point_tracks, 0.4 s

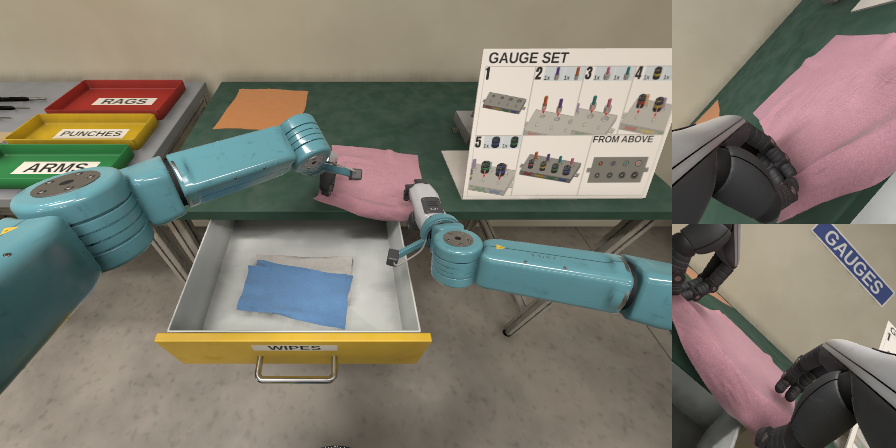R 163 -32 634, 0 11 99, 0 -99 11, 42, tips 15 18 124, 21 75 125, 4 75 125. L -21 -73 661, 0 66 75, -14 75 -65, 2, tips 17 -45 118, 21 -59 122, 4 -63 123. Base. Head 0 49. Camera 1311, 0 -66 -75
0: (426.1, 197.6, 0.515)
1: (409.5, 222.5, 0.630)
2: (408.8, 194.9, 0.637)
3: (0.015, 0.018, 0.124)
4: (0.021, 0.075, 0.125)
5: (0.004, 0.075, 0.125)
10: (324.7, 146.3, 0.571)
11: (325.3, 194.3, 0.654)
12: (326.8, 188.0, 0.668)
13: (0.017, -0.045, 0.118)
14: (0.021, -0.059, 0.122)
15: (0.004, -0.063, 0.123)
base: (0.000, 0.000, 0.000)
head: (0.000, 0.850)

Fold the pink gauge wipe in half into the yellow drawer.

0: (426.1, 197.5, 0.515)
1: (409.6, 222.4, 0.631)
2: (408.8, 194.8, 0.638)
4: (0.021, 0.074, 0.125)
10: (325.0, 145.6, 0.572)
11: (325.2, 194.7, 0.653)
12: (327.3, 186.2, 0.672)
13: (0.016, -0.036, 0.122)
14: (0.021, -0.060, 0.124)
15: (0.004, -0.063, 0.124)
